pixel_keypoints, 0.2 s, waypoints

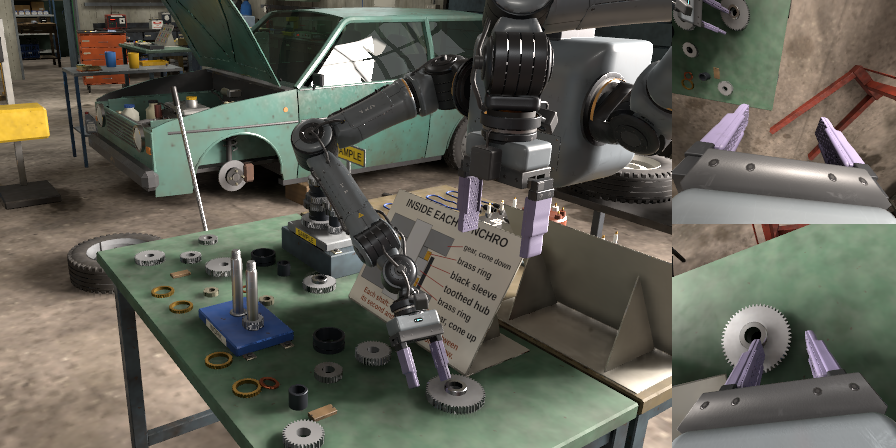R 177 293 1241, 24 92 -30, -92 12 -38, 58. L 204 12 817, -1 94 34, 56 29 -78, 94. Base. Camera 732, 1 -94 -34

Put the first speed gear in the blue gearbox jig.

R574637500599724494582731506 L670373501 B500500500
